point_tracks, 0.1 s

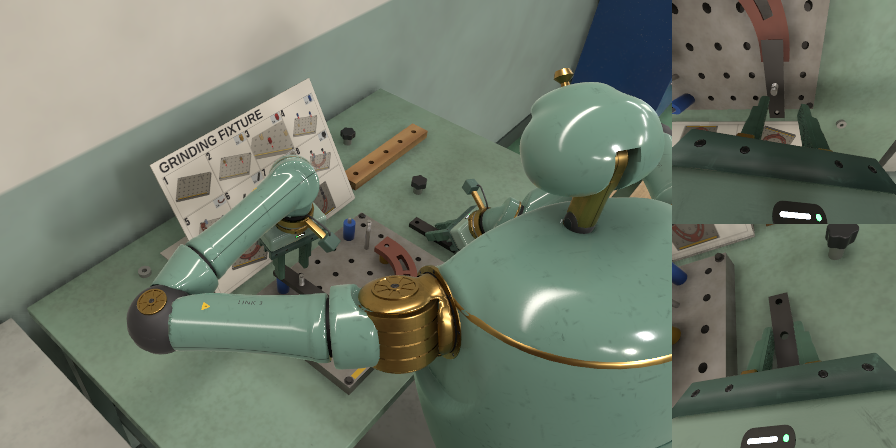R 223 17 1348, -59 11 80, 66 -51 55, 27. L -80 76 1102, -6 68 73, -82 38 -43, 40. Base. Camera 960, 3 -72 -70
0: (477.1, 224.7, 1.252)
1: (429.3, 236.3, 1.335)
2: (441.3, 225.3, 1.361)
10: (291.6, 219.6, 1.015)
11: (276.8, 271.8, 1.089)
12: (304.7, 258.4, 1.115)
base: (0.000, 0.000, 0.000)

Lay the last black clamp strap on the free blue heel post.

0: (476.9, 224.8, 1.252)
1: (432.5, 233.3, 1.343)
2: (437.9, 228.3, 1.354)
10: (286.9, 221.3, 1.011)
11: (270.3, 271.8, 1.087)
12: (299.9, 260.8, 1.110)
